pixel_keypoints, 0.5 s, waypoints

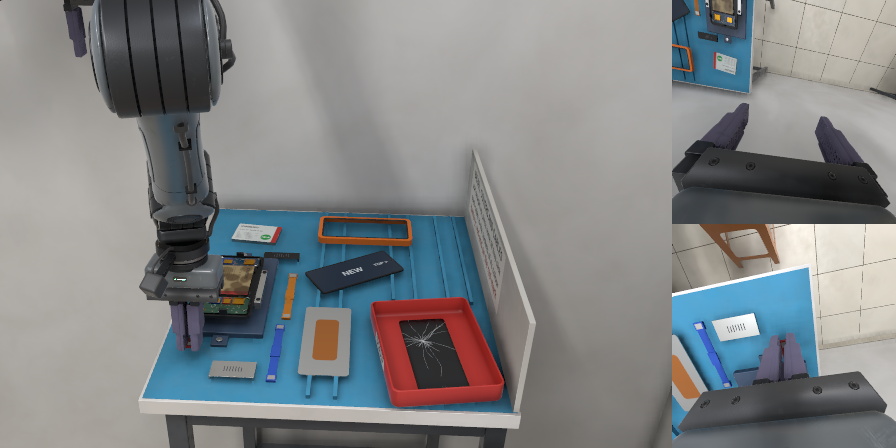R -205 161 982, -2 92 40, -100 -4 3, 9. L -366 -286 1145, -2 87 49, -100 -3 3, 94. Base. Camera 655, 2 -87 -49

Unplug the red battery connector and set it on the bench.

R349574508368687508341685508 L266132500 B500500500
